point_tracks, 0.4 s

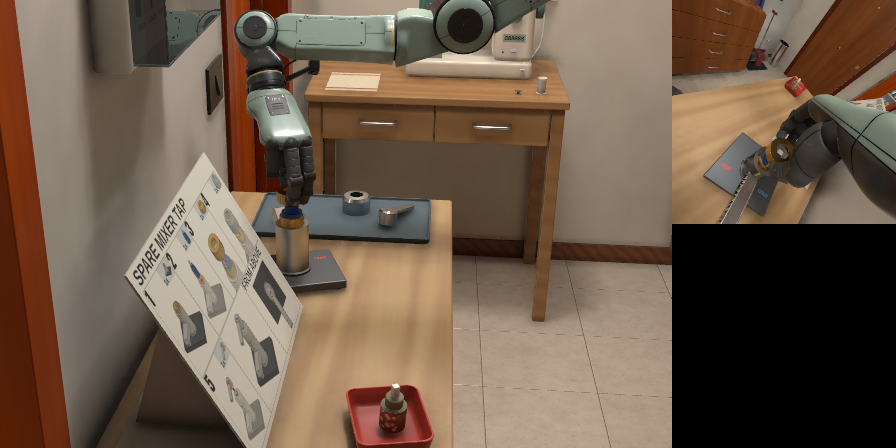R -74 -59 1670, 0 91 41, 33 38 -86, 40, tips 20 26 148, 31 85 150, 8 86 150, -14 51 67. Base. Camera 790, 0 -91 -41
0: (289.3, 118.2, 1.621)
1: (285.6, 181.0, 1.696)
2: (296.0, 193.8, 1.644)
3: (0.020, 0.026, 0.148)
4: (0.031, 0.085, 0.150)
5: (0.008, 0.086, 0.150)
6: (-0.014, 0.051, 0.067)
base: (0.000, 0.000, 0.000)

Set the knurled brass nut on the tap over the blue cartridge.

0: (290.0, 123.2, 1.625)
1: (287.2, 187.1, 1.694)
2: (295.1, 196.9, 1.654)
3: (0.021, 0.046, 0.144)
4: (0.030, 0.075, 0.148)
5: (0.008, 0.076, 0.147)
